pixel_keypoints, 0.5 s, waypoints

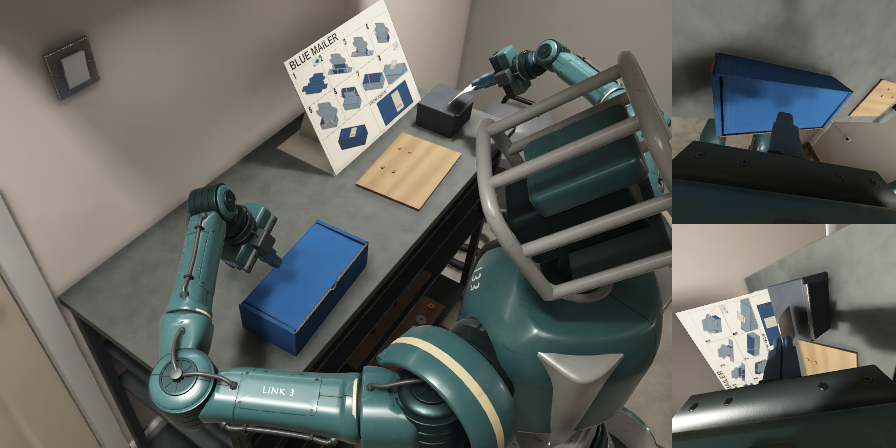R 358 -352 1526, -63 13 76, 51 81 28, 0. L -115 68 1126, 39 47 79, 41 -86 31, 0. Base. Camera 979, 1 -71 -70

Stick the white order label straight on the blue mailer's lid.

R664279439619295442624311444 L405509500441544501435562499 B500500500
